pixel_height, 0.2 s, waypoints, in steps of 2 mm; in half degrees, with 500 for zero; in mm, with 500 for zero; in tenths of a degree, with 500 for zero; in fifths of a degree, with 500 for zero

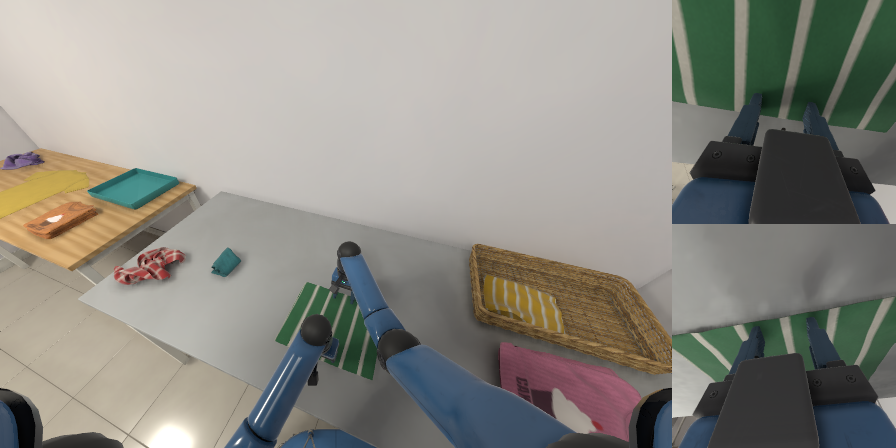R 31 784 453, -5 99 -14, 94 0 -34, 58. L -39 785 256, 4 99 10, 94 0 -34, 57. Base. Head 0 42. Camera 1601, 0 67 74, 100 0 0

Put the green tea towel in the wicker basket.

R343296407500500500500 L323352407 E500501
